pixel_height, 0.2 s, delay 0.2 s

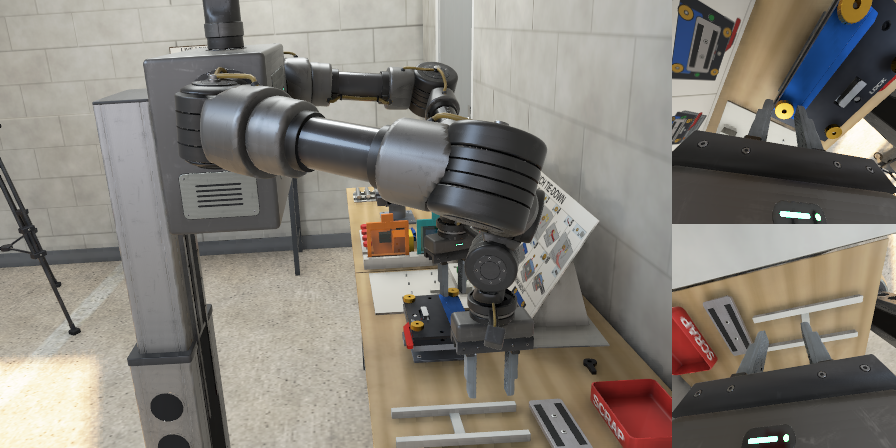R 203 542 792, 1 100 0, -100 1 -3, 46. L 214 549 1163, 0 100 0, -95 0 -31, 31. Base. Camera 637, -2 32 95, 100 6 0

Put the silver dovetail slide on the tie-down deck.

R489386096 L452287088500398500500 B500500500
